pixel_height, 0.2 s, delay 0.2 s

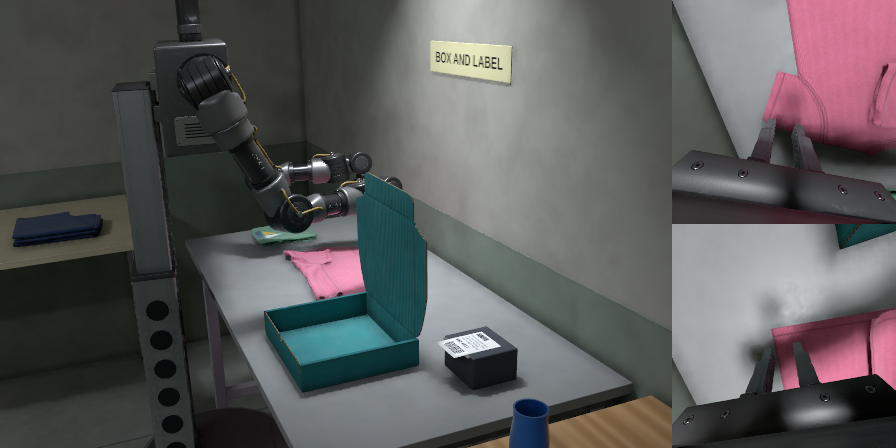R 126 698 1814, 5 99 -16, -96 0 -29, 27. L 91 683 2118, 19 98 -7, -97 20 15, 24. Base. Camera 781, -1 30 95, 100 4 0

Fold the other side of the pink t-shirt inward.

R392270055504502501503 L381234063504507511505 B500500500
